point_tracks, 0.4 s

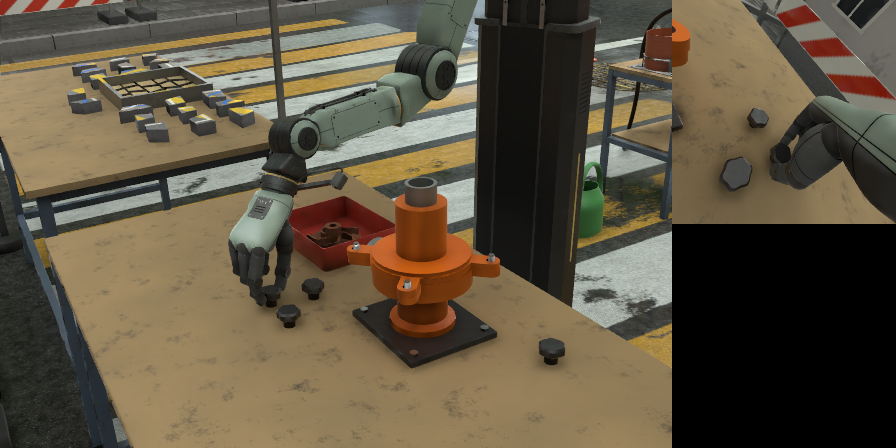R -112 111 1301, 5 91 41, -55 36 -75, 19, tips 19 29 148, 20 82 150, 8 53 85, -13 49 75. Base. Camera 1440, -5 -91 -41
0: (263.1, 224.1, 1.252)
1: (276.1, 283.5, 1.315)
2: (262.0, 293.3, 1.286)
3: (0.019, 0.029, 0.148)
4: (0.020, 0.082, 0.150)
5: (0.008, 0.053, 0.085)
6: (-0.013, 0.049, 0.075)
base: (0.000, 0.000, 0.000)

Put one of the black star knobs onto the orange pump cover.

0: (266.4, 196.8, 1.228)
1: (275.5, 260.3, 1.287)
2: (269.0, 266.5, 1.267)
3: (0.021, 0.049, 0.144)
4: (0.023, 0.064, 0.145)
5: (0.008, 0.053, 0.079)
6: (-0.013, 0.050, 0.071)
